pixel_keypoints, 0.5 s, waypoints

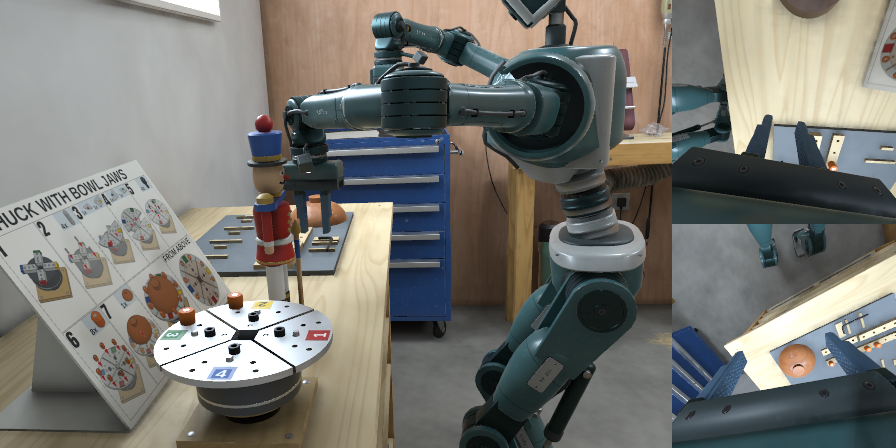R 134 -265 1402, 6 96 26, -37 26 -89, 110. L -39 4 1070, 7 96 26, -96 -1 28, 33. Base. Camera 403, -6 -96 -26

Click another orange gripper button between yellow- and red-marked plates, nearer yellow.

R552262500560334500546341500 L425423656419505648443503657 B500500500
